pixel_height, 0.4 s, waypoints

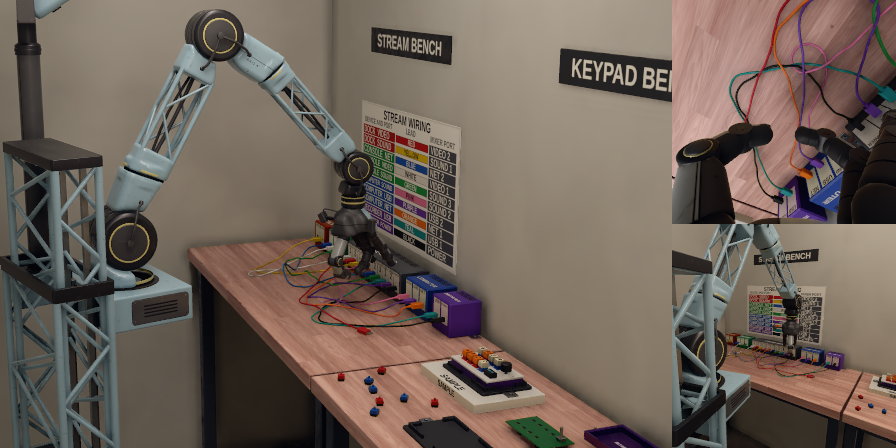R 47 715 2519, 0 100 1, 62 -1 79, 26, tips 0 -26 158, 30 124 157, 0 24 161, -30 125 157. Base. Camera 818, 0 23 97, 100 -1 0

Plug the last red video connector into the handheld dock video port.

R356294083500525500501t500500500i500500500m500500500 B500500500
